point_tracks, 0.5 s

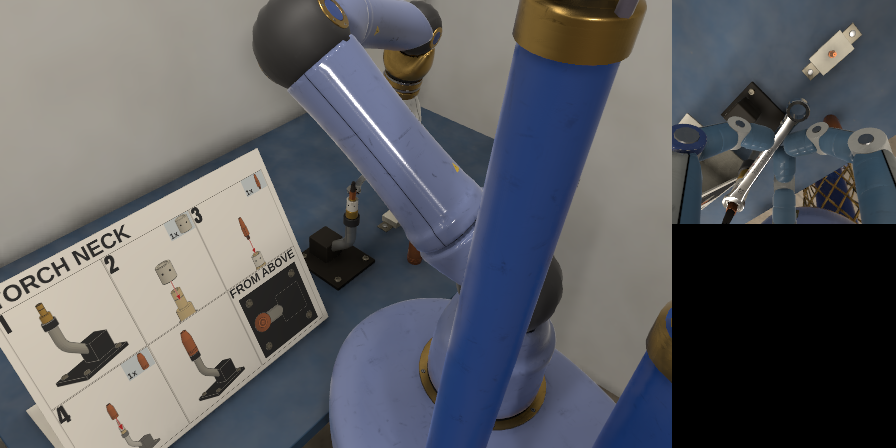R 76 -102 1041, -15 70 69, 88 42 -24, 6, tips 0 -17 133, 7 5 132, -7 4 132. Base. Camera 1619, 2 -76 -65
0: (394.8, 104.4, 0.957)
1: (372.7, 160.2, 1.044)
2: (386.4, 166.3, 1.037)
3: (0.000, -0.017, 0.133)
4: (0.007, 0.005, 0.132)
5: (-0.007, 0.004, 0.132)
base: (0.000, 0.000, 0.000)

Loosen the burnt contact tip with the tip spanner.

0: (394.1, 105.9, 0.955)
1: (373.6, 162.5, 1.040)
2: (384.1, 167.1, 1.035)
3: (0.000, -0.013, 0.131)
4: (0.003, 0.002, 0.129)
5: (-0.003, 0.002, 0.129)
